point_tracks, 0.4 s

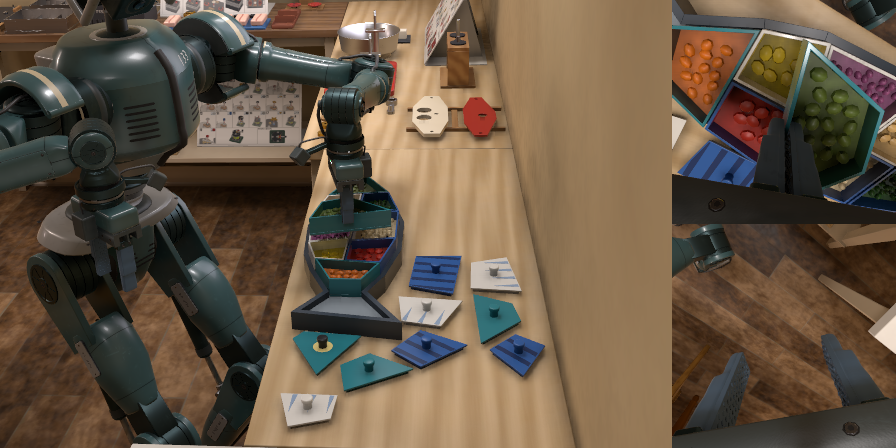R -328 75 1356, 5 89 45, 70 30 -65, 61. L 20 -16 1640, 4 89 46, -15 -45 88, 2. Base. Camera 847, -4 -89 -45
0: (101.9, 200.7, 1.302)
1: (100.5, 264.3, 1.383)
2: (129.9, 282.3, 1.330)
10: (343.8, 152.8, 1.584)
11: (345.2, 211.5, 1.649)
12: (347.2, 216.9, 1.630)
base: (0.000, 0.000, 0.000)

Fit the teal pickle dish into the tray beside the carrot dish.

0: (101.7, 200.7, 1.302)
1: (100.4, 264.3, 1.383)
2: (129.8, 282.3, 1.330)
10: (339.6, 179.8, 1.485)
11: (342.9, 241.6, 1.548)
12: (342.1, 247.3, 1.530)
